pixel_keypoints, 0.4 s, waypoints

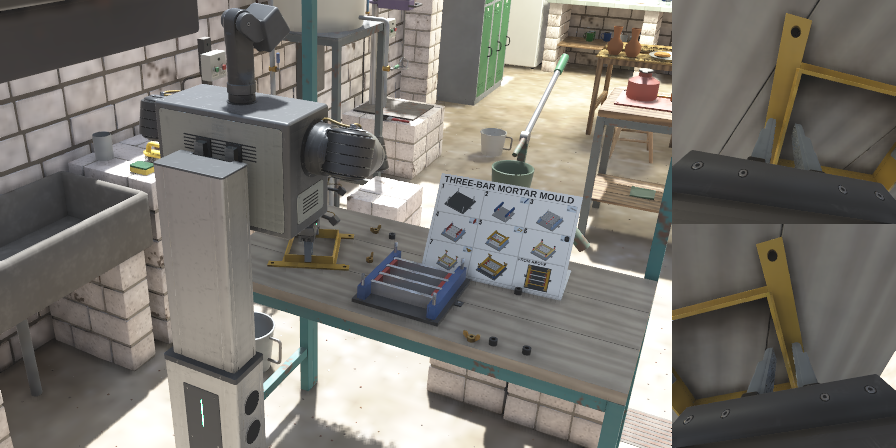R -84 97 2199, -1 90 43, -9 43 -90, 24. L -67 16 2368, -1 90 43, -10 43 -90, 24. Base. Camera 1933, 1 -90 -43

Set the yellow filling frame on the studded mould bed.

R472498502473545502471555502 L479461502478514502480505502 B500500500
